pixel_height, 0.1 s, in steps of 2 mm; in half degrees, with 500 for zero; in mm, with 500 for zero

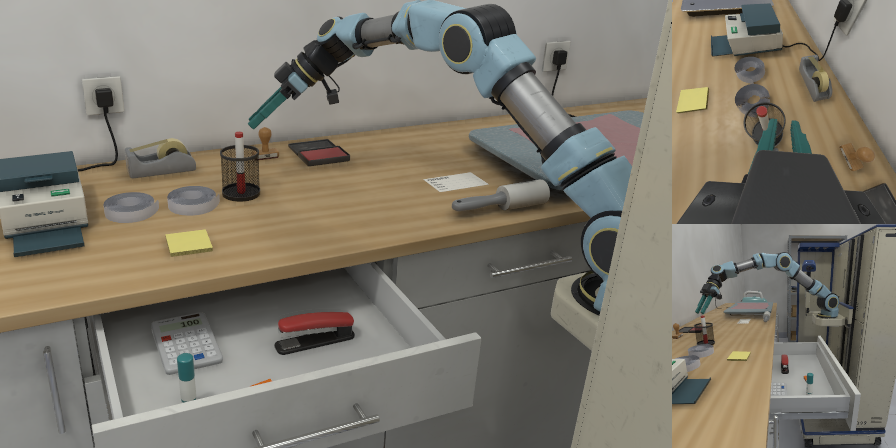R -161 483 1459, -71 70 -4, -5 0 100, 20. Camera 1537, 1 44 90, 100 -2 0

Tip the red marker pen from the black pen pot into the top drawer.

R252124521
